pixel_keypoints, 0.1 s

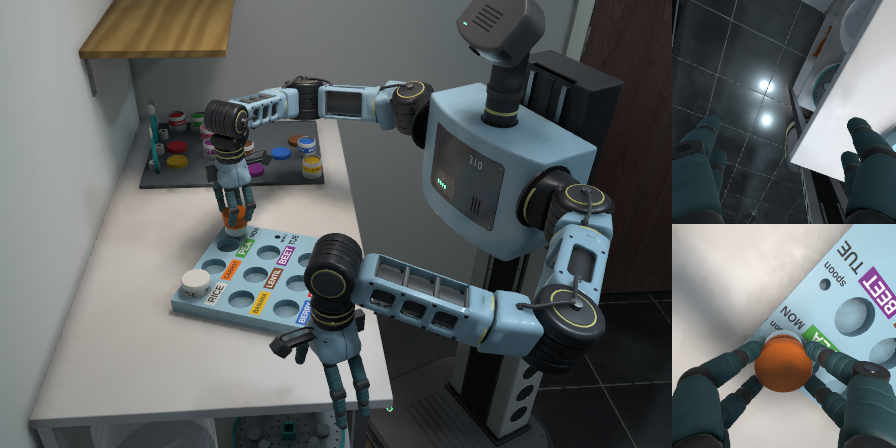R -218 -27 1344, -2 81 58, 48 52 -71, 36, tips 19 -26 130, 19 26 130, -19 27 130, -19 -28 131. L -8 235 923, -2 81 58, -48 -52 71, 112, tips 19 66 131, 19 -66 131, -19 -66 131, -19 66 131. Base. Camera 1676, 2 -81 -58

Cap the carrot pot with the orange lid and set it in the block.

R380432458380498455391513465t499519494i500471489m500470489r500530489 L495648500474690500516783500 B500500500
